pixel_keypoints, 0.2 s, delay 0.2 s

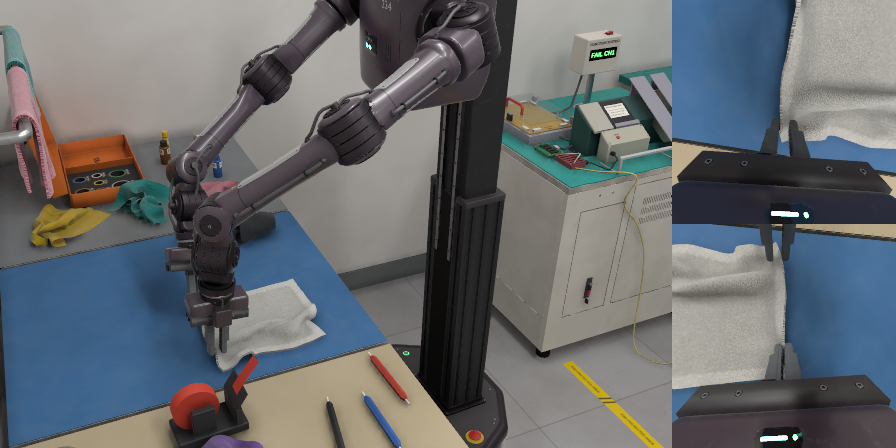R -293 168 1566, 6 100 1, -90 6 -44, 2. L -231 238 1442, -7 88 47, 91 -14 40, 13. Base. Camera 1744, -1 -86 -50

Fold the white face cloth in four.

R357533500365616499358618501 L380600498392673500370682497 B500500500
